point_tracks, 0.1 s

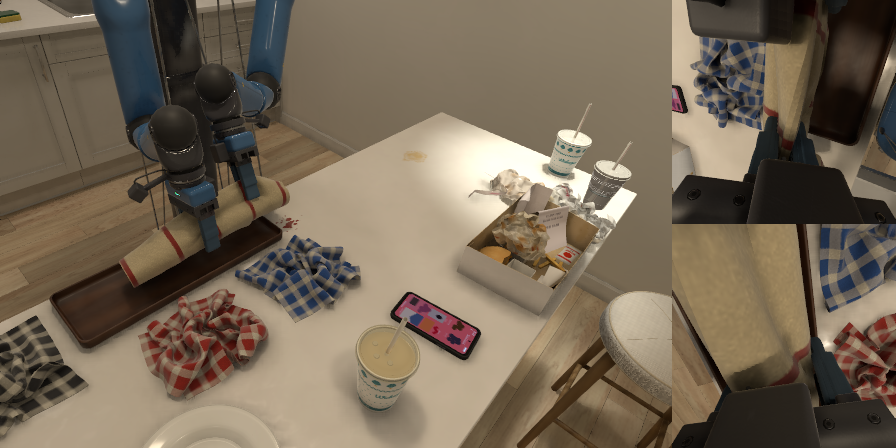R -260 28 849, 6 85 52, 73 32 -61, 53. L -181 -65 908, 24 92 30, -61 -10 79, 16. Base. Camera 1560, 9 -77 -63
0: (187.4, 181.9, 0.787)
1: (192.2, 231.0, 0.871)
2: (212.5, 243.7, 0.827)
10: (230.7, 135.3, 0.871)
11: (244.6, 191.5, 0.922)
12: (252.2, 192.3, 0.894)
base: (0.000, 0.000, 0.000)

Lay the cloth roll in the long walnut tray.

0: (189.1, 180.9, 0.788)
1: (194.7, 231.1, 0.870)
2: (212.5, 242.0, 0.831)
10: (231.9, 134.3, 0.872)
11: (246.6, 190.4, 0.920)
12: (252.7, 191.1, 0.898)
